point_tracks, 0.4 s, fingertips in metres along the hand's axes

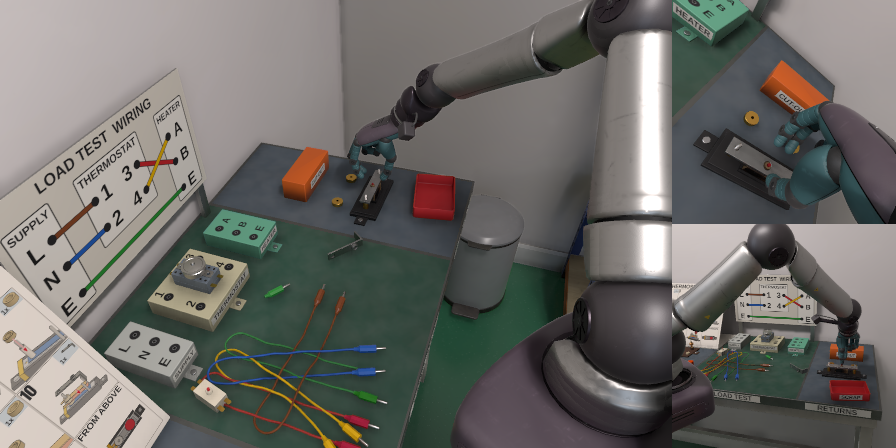R 77 -107 1048, 4 74 68, -93 -21 29, 31, tips 15 24 124, 24 70 125, 6 70 125, -10 40 66, -22 39 60. Camera 696, -4 -74 -67
0: (372.3, 122.0, 0.967)
1: (383.3, 174.3, 1.040)
2: (359.9, 169.7, 1.055)
3 thumb: (0.015, 0.024, 0.124)
4 index: (0.024, 0.070, 0.125)
5 middle: (0.006, 0.070, 0.125)
6 ring: (-0.010, 0.040, 0.066)
7 little: (-0.022, 0.039, 0.060)

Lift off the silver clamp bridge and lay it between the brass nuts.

0: (372.3, 134.8, 0.985)
1: (383.2, 185.3, 1.059)
2: (360.2, 180.8, 1.073)
